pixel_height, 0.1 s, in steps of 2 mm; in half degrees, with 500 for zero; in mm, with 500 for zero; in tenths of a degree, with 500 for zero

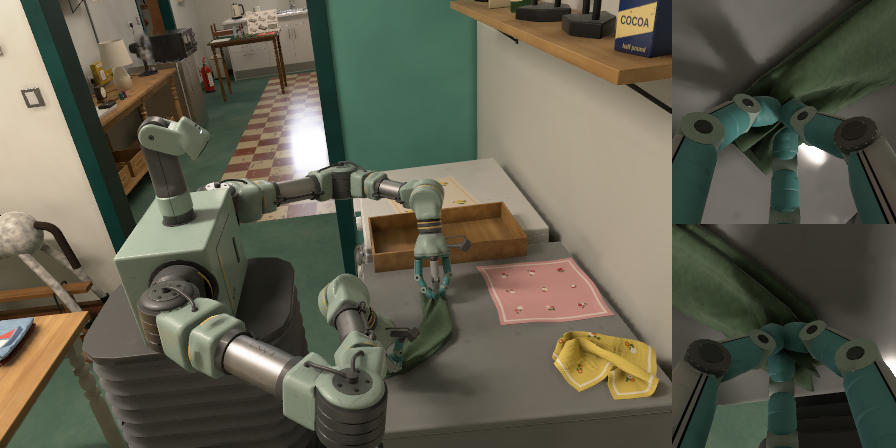R 26 774 840, 35 90 25, -74 44 -52, 0, tips 0 -7 148, 6 2 147, -10 3 147. L 149 773 1063, -2 90 -44, -4 -44 -90, 2, tips 0 5 148, 10 -5 147, -10 -5 147. Base. Camera 1652, -6 46 89, 99 13 0

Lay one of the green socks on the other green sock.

R395357440500500500535t500523483i473486475m529486475 L434291441500500500531t500478482i472515476m528515476 B500500500
